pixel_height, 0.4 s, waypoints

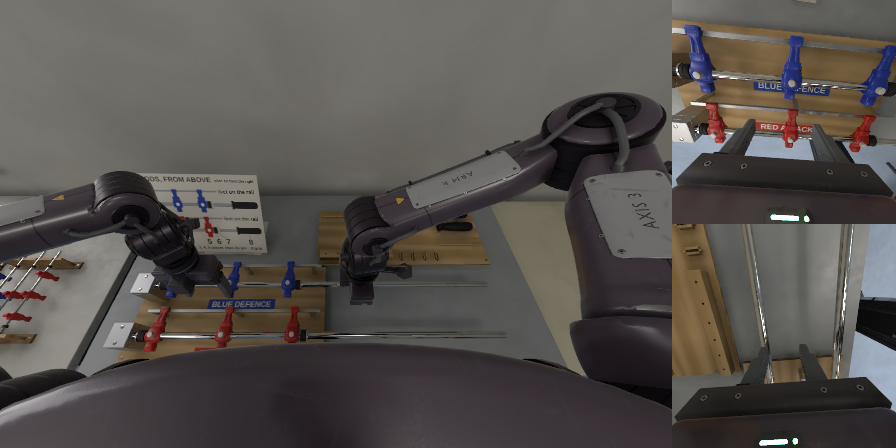R 54 583 186, 0 100 -1, 1 -1 -100, 43. L -301 542 172, 1 99 -15, 100 -1 0, 80. Base. Head 0 56. Camera 712, 0 83 56, 100 0 0

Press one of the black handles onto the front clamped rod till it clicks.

R395257124500500500500 L208290170500500500500 B500500500 E500500
